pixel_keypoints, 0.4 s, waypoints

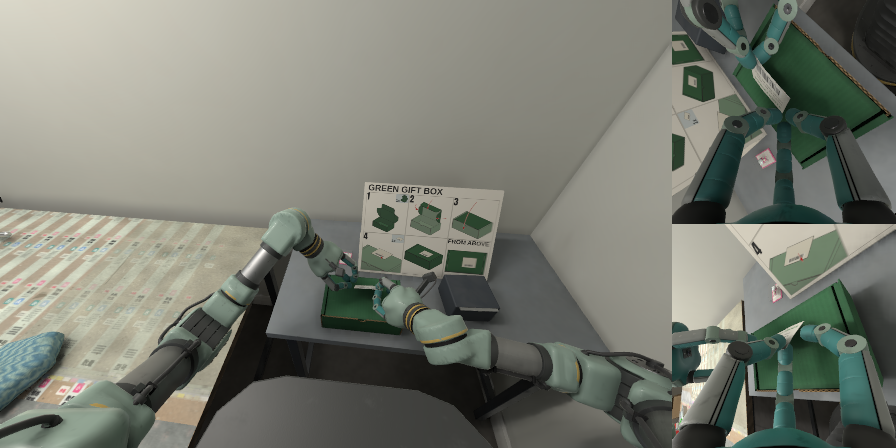R 117 174 644, -30 -10 95, 27 95 18, 12, tips 0 -6 146, 26 15 147, -4 4 145. L 35 155 673, 58 63 52, -35 77 -54, 6, tips 0 11 147, 10 -6 146, -10 -5 146. Base. Head 6 41. Camera 680, 0 -75 -66

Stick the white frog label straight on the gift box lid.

R573630512544595506545607504t500510494i501500500m506491495 L491548501515593498519576505t500500500i500500500m500500500 B500500500
